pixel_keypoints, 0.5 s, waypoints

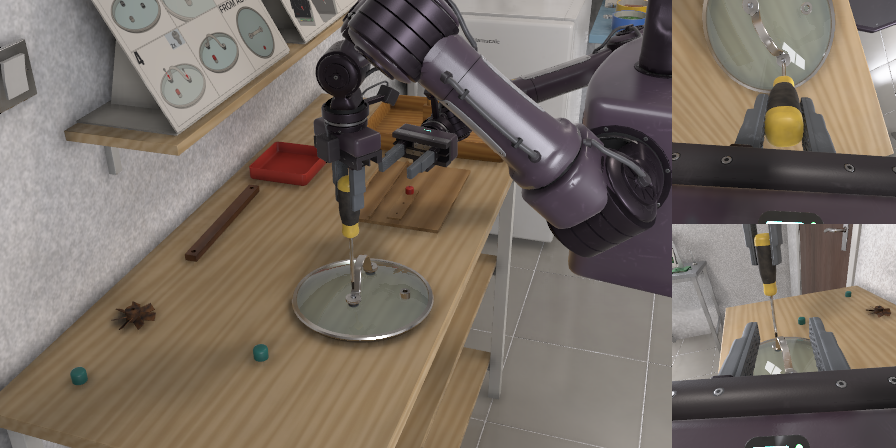R 109 -99 1456, -56 48 -68, -83 -25 51, 46. L 21 -41 1288, 5 87 49, 58 38 -72, 28. Base. Camera 830, -4 -87 -49

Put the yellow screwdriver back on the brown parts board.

R593373500 L520290522529397535516399507 B500500500
